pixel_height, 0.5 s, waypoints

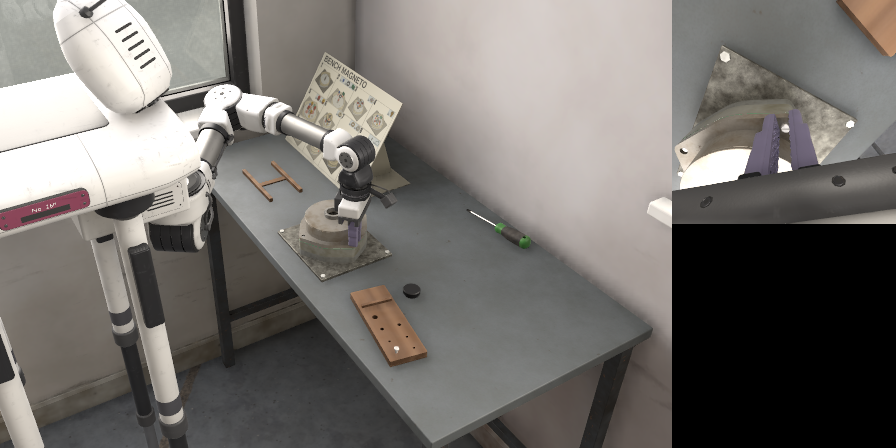R 39 993 1361, 0 100 0, -29 0 -96, 12. Base. Camera 1065, 0 57 82, 100 0 0

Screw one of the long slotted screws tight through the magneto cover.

R351239070500624500488
